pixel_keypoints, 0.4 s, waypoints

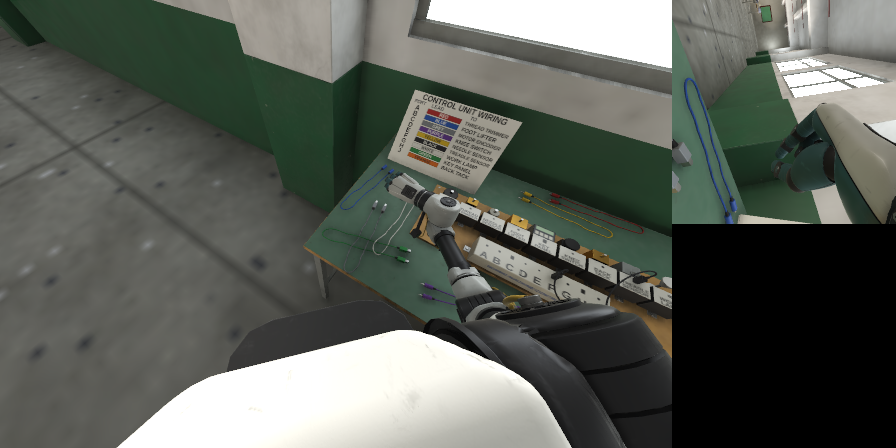R 199 -139 814, -10 -37 92, -88 -40 -26, 0, tips 15 38 124, 16 56 126, 7 44 74, -10 40 66, -21 39 60. Base. Head -12 57. Camera 762, 0 -54 -84

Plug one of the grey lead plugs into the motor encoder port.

R552476603551470592546470600t500500500i500500500m500500500r500500500l500500500 B500500500
